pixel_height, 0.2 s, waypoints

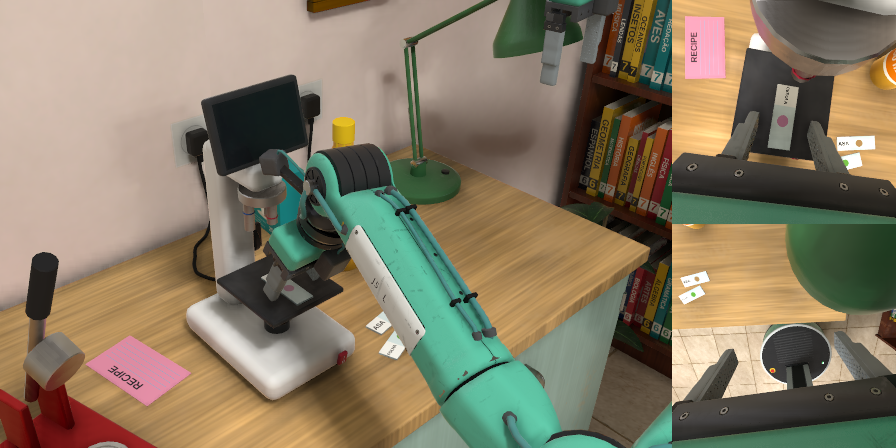R 326 334 972, 0 100 0, 66 0 75, 110. L -51 536 742, -32 87 37, 75 -1 66, 56. Camera 681, 0 52 85, 100 -1 0

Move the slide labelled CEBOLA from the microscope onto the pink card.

R569063347500500500500 L292282138500500500500
